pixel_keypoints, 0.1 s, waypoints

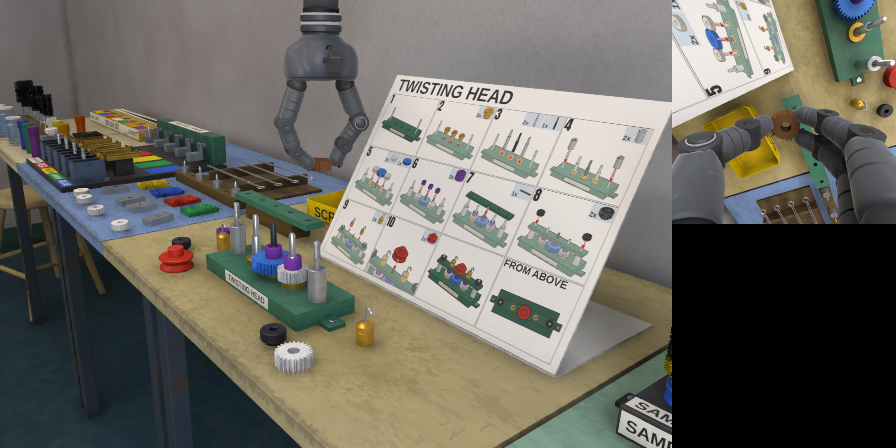R -23 -108 937, -1 96 30, -98 5 -20, 25, tips 0 -24 176, 15 22 178, -15 24 178. Base. Camera 334, 0 -95 -31

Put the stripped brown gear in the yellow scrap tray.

R497295552506408543488407558t500510497i500493498m500491497 B500500500
